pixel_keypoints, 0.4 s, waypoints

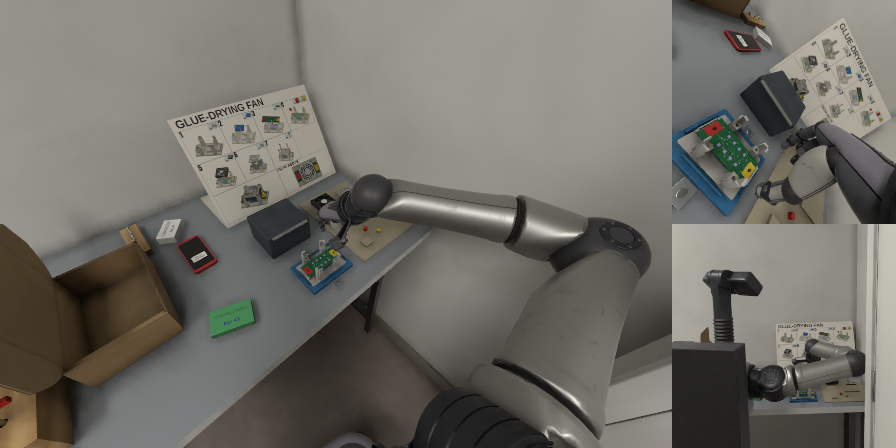R -7 27 587, 5 66 75, -68 -52 51, 35, tips 13 8 105, 13 73 105, 5 37 62, -8 34 55. Base. Head -27 44. Camera 513, 0 -72 -70

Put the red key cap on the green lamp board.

R513451593529499602517488587t500506500i500491500m500500499r500500499 B500500500
